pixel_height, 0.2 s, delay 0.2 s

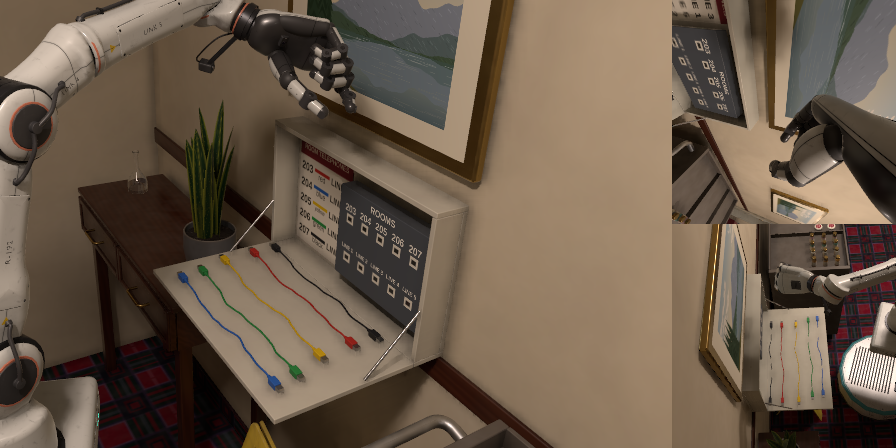R 21 320 1104, 55 53 -64, 76 0 65, 24, tips 21 34 177, 22 98 178, 9 62 105, -14 57 94, -30 56 84. Base. Camera 821, 3 44 90, 100 -7 0

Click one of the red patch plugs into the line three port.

R333116483500500500501t500500500i499500500m500500500r500499500l500500500 B500500500
